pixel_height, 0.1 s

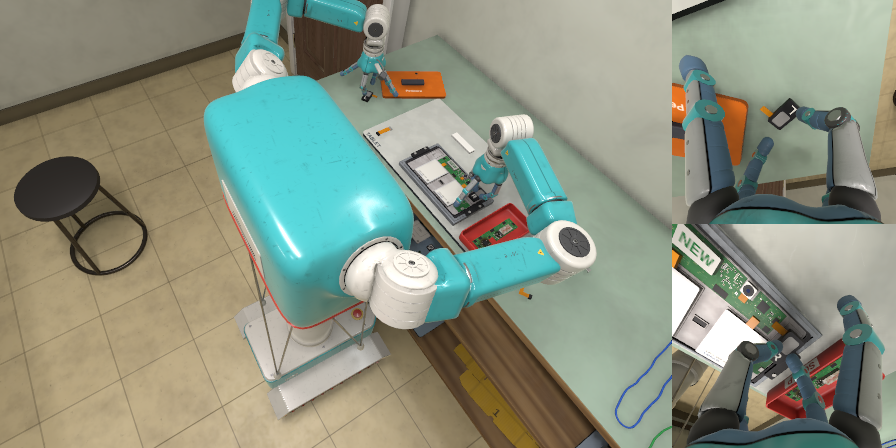R 398 832 614, 1 100 -2, 52 -2 -85, 10, tips 0 -11 124, 75 0 122, 0 12 124, -76 0 121. L 128 846 1028, 0 100 0, -47 0 -88, 40, tips 0 27 123, 92 0 112, 0 -27 123, -95 0 109. Base. Camera 889, 2 85 52, 100 -3 0

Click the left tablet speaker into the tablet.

R477192047500500500490t500517489i500500500m500475483r500500500 L367088032500500500499i503500497m500500500r498500499 B500500500
